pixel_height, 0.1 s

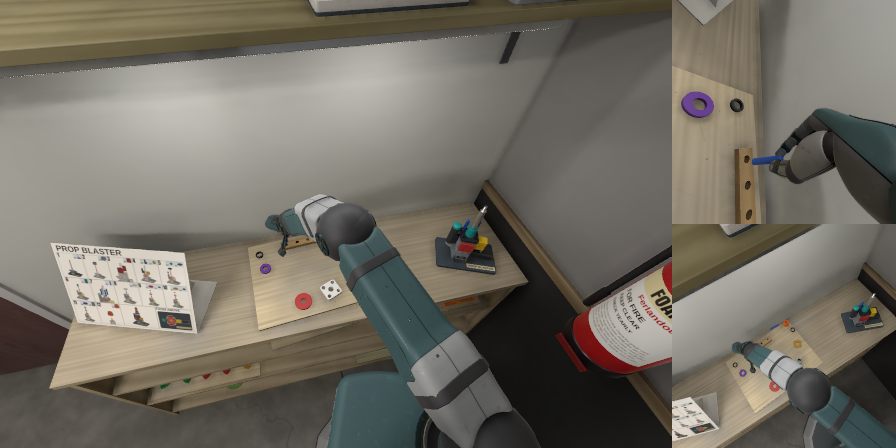R -184 828 624, 19 93 30, -84 0 54, 0, tips 15 36 124, 16 56 125, 6 45 63. Base. Head 11 51. Camera 927, 0 78 63, 100 0 0

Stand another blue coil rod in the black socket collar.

R291229117500504500500t502513496i502488496m500500500 B500500500
